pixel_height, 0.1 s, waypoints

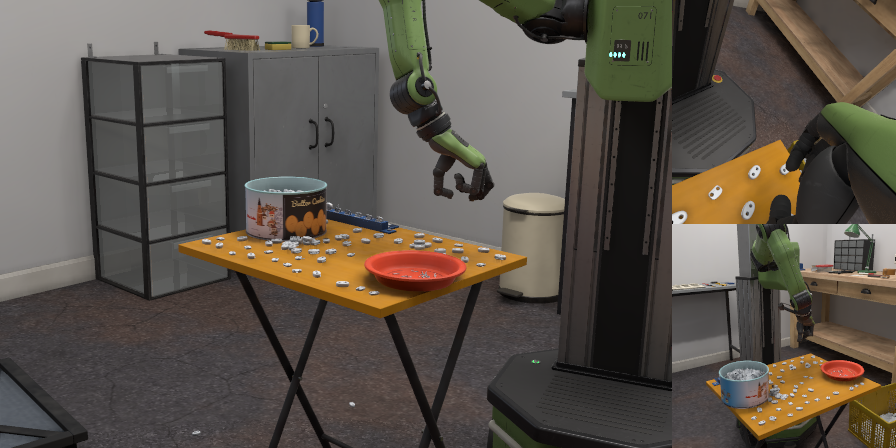R 232 346 1574, -6 100 5, 98 7 -19, 15, tips 17 26 107, 17 68 108, 7 43 74, -10 40 66. Base. Camera 444, 0 24 97, 100 -1 0

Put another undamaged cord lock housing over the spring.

R459219064499500499500t500500500m500500500r500500500 B500500500
